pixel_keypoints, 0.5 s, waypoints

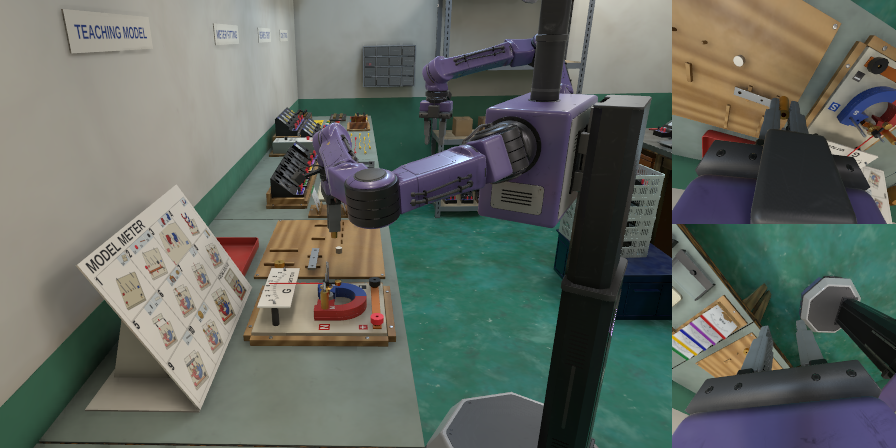R 313 -265 1574, 2 94 35, 93 11 -35, 35. L -5 3 1240, 2 93 36, 16 35 -92, 15. Base. Camera 558, -2 -94 -35

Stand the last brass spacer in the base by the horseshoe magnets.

R599317500 L488449360490529369489524360
